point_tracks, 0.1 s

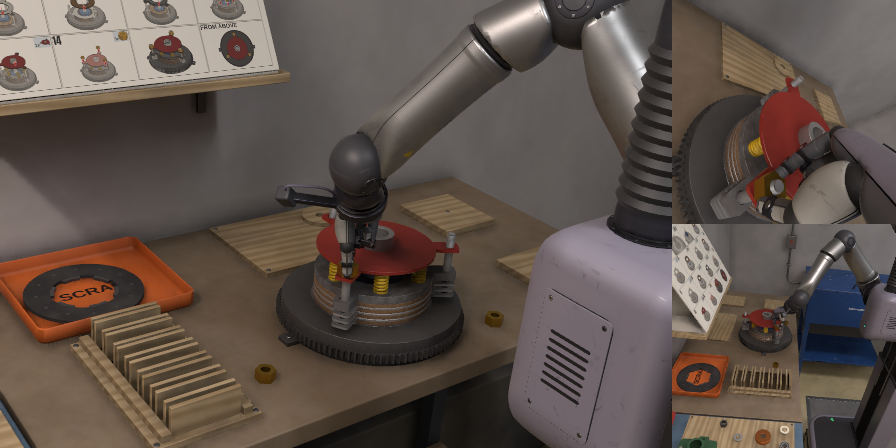R 16 53 1202, -9 91 41, 17 -39 90, 8, tips 11 25 104, 13 55 105, 6 38 53, -8 36 47. Base. Camera 676, 8 -91 -41
0: (356.1, 178.0, 1.153)
1: (345.5, 267.9, 1.189)
2: (349.0, 258.6, 1.215)
3: (0.011, 0.025, 0.104)
4: (0.013, 0.055, 0.105)
5: (0.006, 0.038, 0.053)
6: (-0.008, 0.036, 0.047)
base: (0.000, 0.000, 0.000)

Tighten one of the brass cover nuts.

0: (355.7, 178.4, 1.153)
1: (342.2, 266.0, 1.194)
2: (351.5, 261.3, 1.209)
3: (0.020, 0.062, 0.084)
4: (0.020, 0.019, 0.084)
